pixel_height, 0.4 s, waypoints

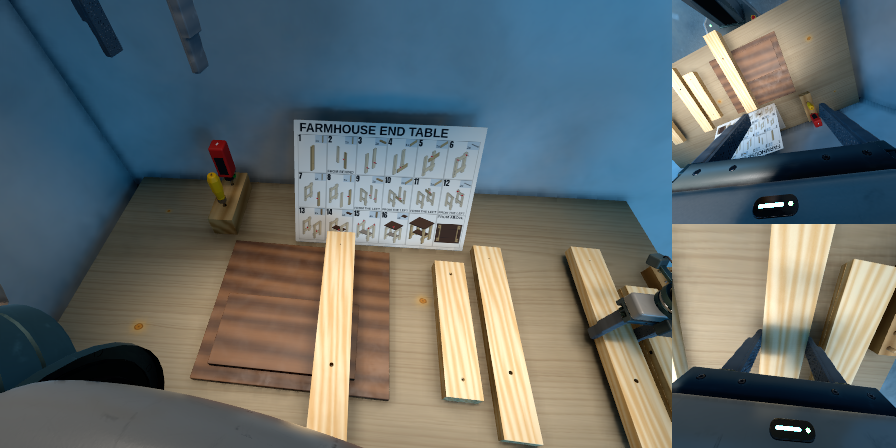R 640 760 252, 0 100 1, 99 0 -12, 74. L -245 211 446, 0 100 0, -95 0 32, 128. Base. Head 19 53. Camera 801, 0 80 60, 100 0 0

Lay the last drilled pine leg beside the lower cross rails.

R613340024500500500490 L151051590500500500500 B500499500
